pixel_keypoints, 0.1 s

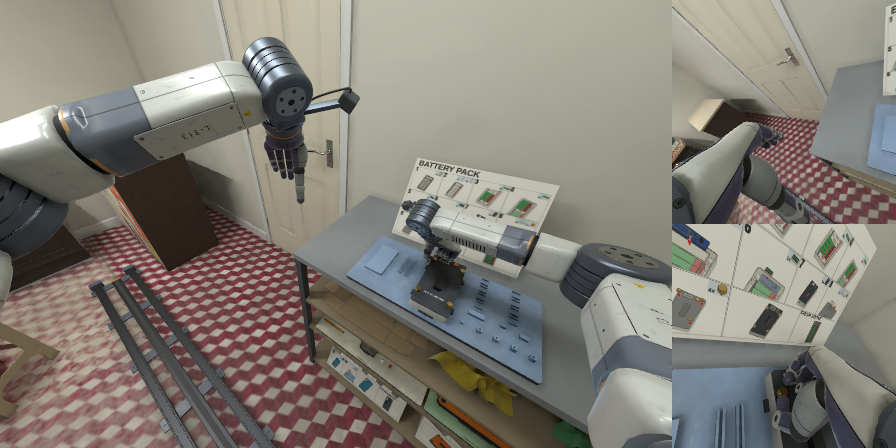R 318 115 720, 0 81 58, 96 -16 24, 9, tips 15 29 107, 18 62 108, 7 45 63, -10 43 56, -22 42 51. L -83 -86 488, 0 81 58, 23 57 -79, 96, tips 15 12 123, 21 -106 124, 4 -106 125, -13 -107 122, -28 -104 102. Base. Camera 556, 0 -81 -58

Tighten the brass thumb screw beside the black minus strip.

R608507502596554499599549505t501501500i500501500m500499507r500499506l500498504 L455352500 B500500500
